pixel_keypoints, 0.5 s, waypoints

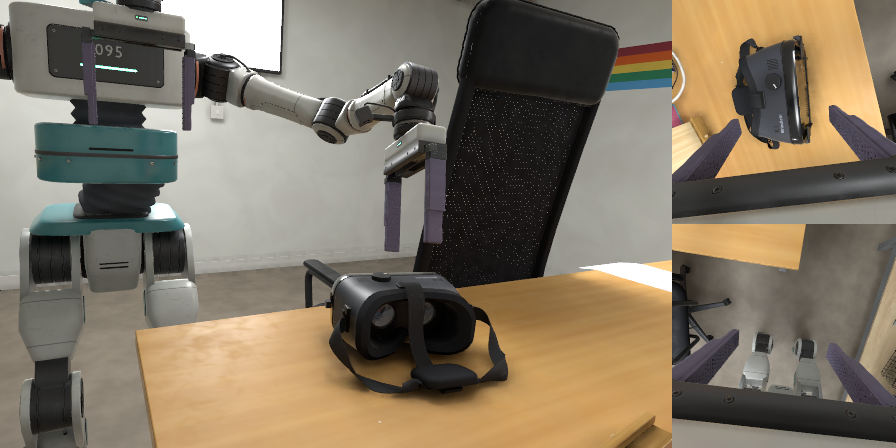R -316 -169 722, -6 98 19, -88 3 -47, 128. L 115 25 685, -6 98 -17, -29 15 95, 128. Camera 294, 6 -98 -19

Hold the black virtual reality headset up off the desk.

R305228500 L573486481552602482596602478
